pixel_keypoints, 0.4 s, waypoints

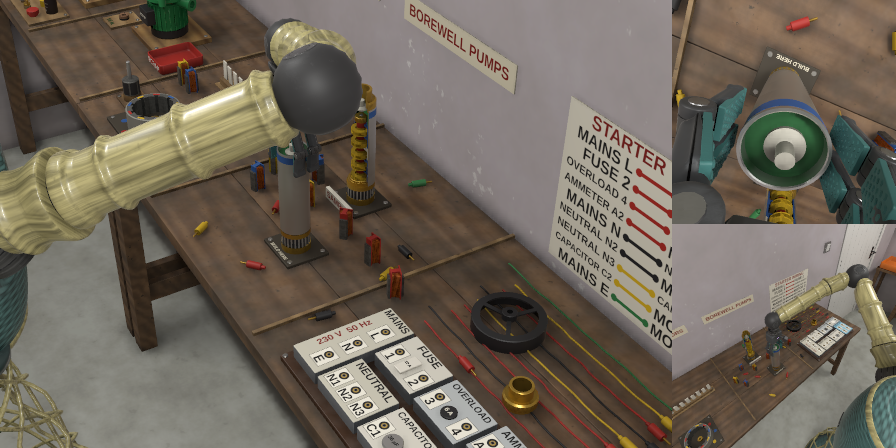R -79 -125 1909, 1 81 59, -59 -48 65, 70. Base. Camera 1248, -1 -80 -59

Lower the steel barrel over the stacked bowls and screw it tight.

R455314500471414501442384500 B500500500
